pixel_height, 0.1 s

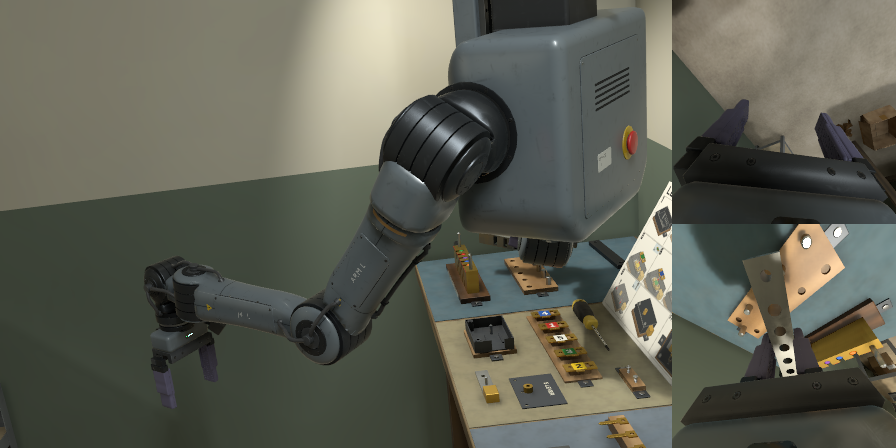R 361 672 1892, -17 95 26, -57 12 -81, 28. L -349 683 1332, 0 100 0, -59 0 -81, 94. Camera 777, -4 29 96, 99 12 0

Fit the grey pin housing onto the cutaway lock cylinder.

R513235110502518504473 L189386094500500500500
